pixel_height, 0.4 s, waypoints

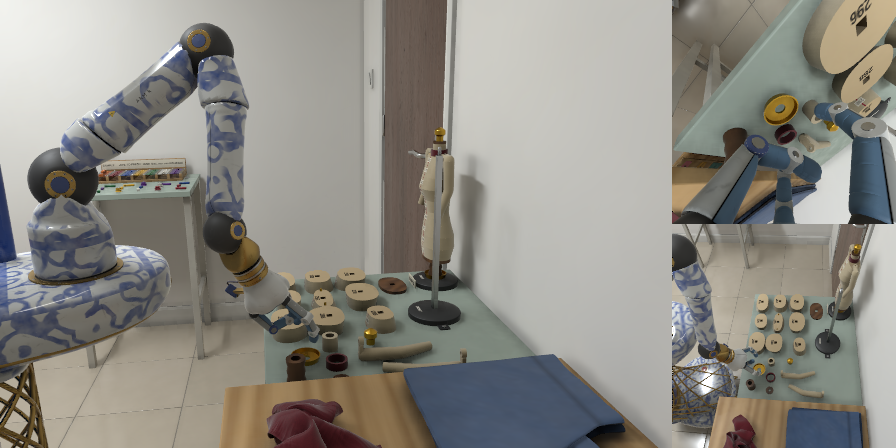R -88 475 955, 43 88 21, 79 -47 38, 65, tips 0 28 102, 41 23 147, -40 23 147. Base. Camera 533, 0 26 97, 100 2 0

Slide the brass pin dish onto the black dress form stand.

R294360002499505501499t500500499i500500500m500500500
